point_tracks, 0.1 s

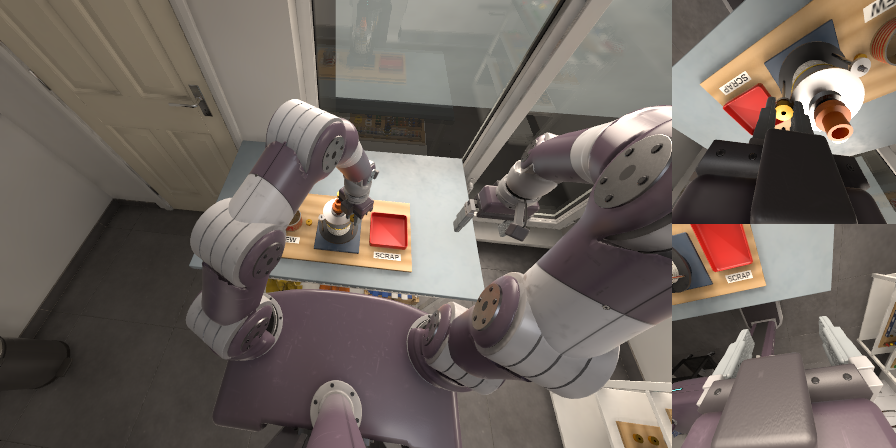R 340 7 588, 0 50 87, 99 10 -6, 94. L 57 -20 797, 0 49 87, -68 -64 36, 24. Base. Head 7 60. Camera 878, 0 -49 -87
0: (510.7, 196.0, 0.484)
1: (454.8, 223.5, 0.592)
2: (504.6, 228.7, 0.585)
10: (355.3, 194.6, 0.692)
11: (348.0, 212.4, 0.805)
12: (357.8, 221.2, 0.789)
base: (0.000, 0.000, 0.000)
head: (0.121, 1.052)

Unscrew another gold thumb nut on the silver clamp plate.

0: (510.8, 196.2, 0.484)
1: (454.9, 223.6, 0.592)
2: (504.7, 228.7, 0.585)
10: (355.4, 194.6, 0.692)
11: (346.4, 211.0, 0.807)
12: (359.5, 222.8, 0.786)
